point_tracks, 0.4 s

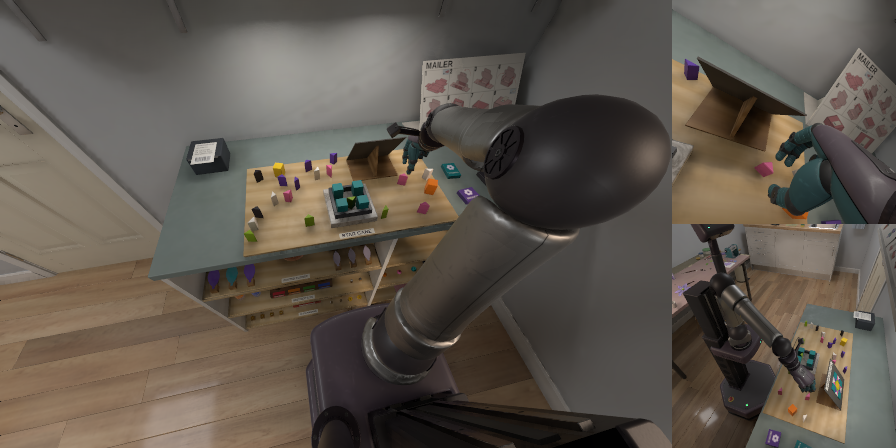R 228 -185 719, 0 58 81, 9 -81 58, 31, tips 15 23 125, 24 70 126, 6 70 125, -10 40 66, -21 39 59. Base. Head -12 54. Camera 1418, 0 -58 -81
0: (419.0, 129.2, 0.622)
1: (408.4, 169.7, 0.704)
2: (406.9, 158.9, 0.734)
3: (0.015, 0.023, 0.125)
4: (0.024, 0.070, 0.126)
5: (0.006, 0.070, 0.125)
6: (-0.010, 0.040, 0.066)
7: (-0.021, 0.039, 0.059)
base: (0.000, 0.000, 0.000)
head: (-0.204, 0.949)

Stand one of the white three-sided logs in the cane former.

0: (443.9, 128.4, 0.674)
1: (431.2, 166.1, 0.757)
2: (429.1, 156.1, 0.786)
5: (0.006, 0.071, 0.125)
